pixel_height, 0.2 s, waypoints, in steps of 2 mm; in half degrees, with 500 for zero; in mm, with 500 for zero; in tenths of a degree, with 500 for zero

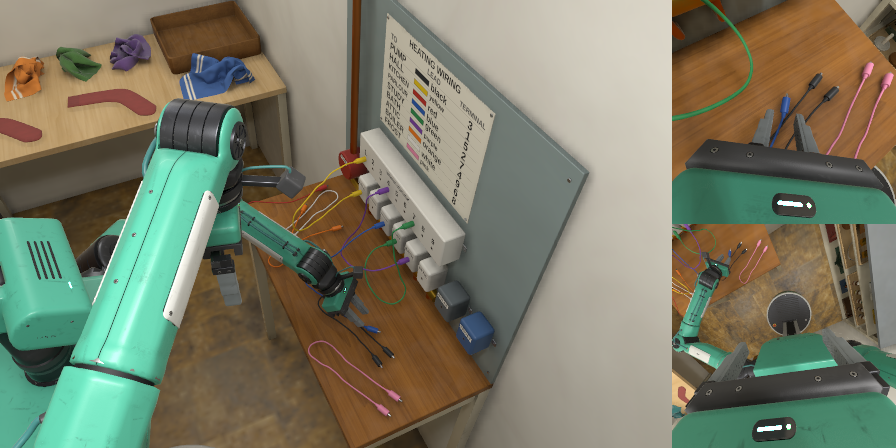R -143 577 456, 0 100 0, 16 0 -99, 110. L 60 1258 802, 58 79 -20, -33 0 -94, 31. Base. Camera 2110, 0 74 67, 100 1 0

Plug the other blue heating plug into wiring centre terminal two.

R230259767500500500500 L366320420500504500490 B500500500
